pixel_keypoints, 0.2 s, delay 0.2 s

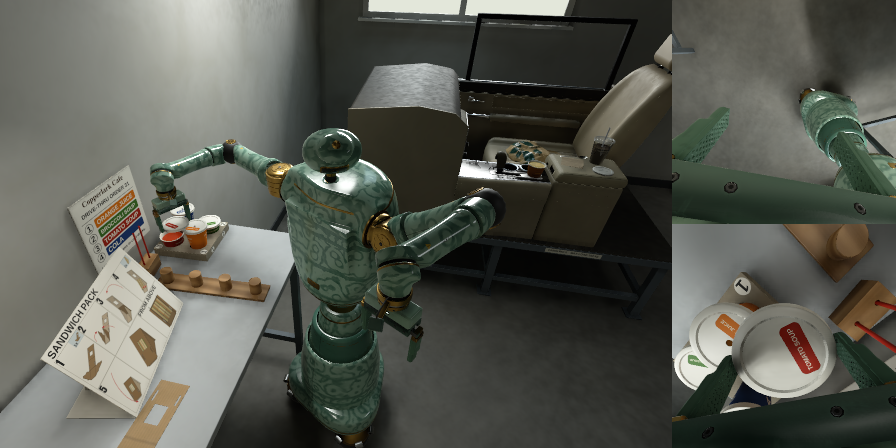R -622 -4 1543, 0 82 58, -69 42 -59, 101. L 113 247 859, 0 81 58, -73 -40 55, 110. Base. Camera 1072, 1 -81 -58

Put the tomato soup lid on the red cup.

R324447538345479530318493544 L556611500 B500500500
